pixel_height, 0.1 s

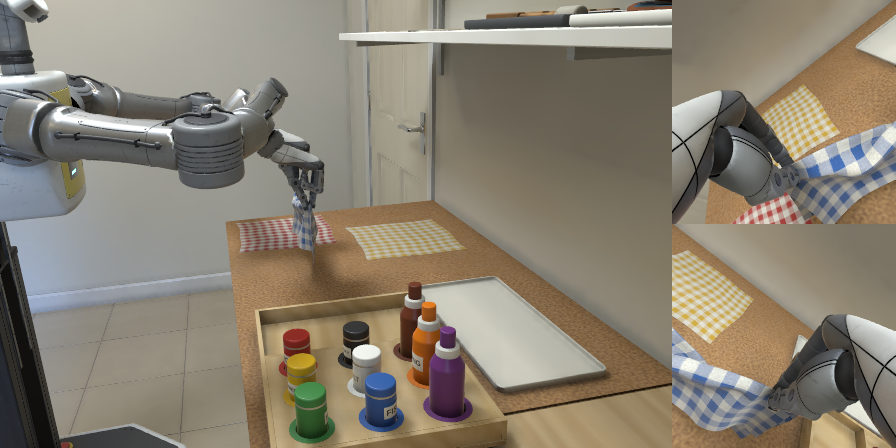R -75 362 1246, 9 100 1, 98 -9 19, 0, tips 17 44 135, 18 56 136, 7 49 68, -11 46 60. L -112 361 1439, 8 100 2, -98 9 -18, 0, tips 17 -43 134, 19 -57 135, 7 -48 68, -11 -46 60. Base. Camera 568, -1 32 95, 100 4 0

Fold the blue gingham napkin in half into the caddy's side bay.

R309202205t505537482i507465481m500500500r500500500 L297181207t503470486i505529485m500500500r500500500 B503506476
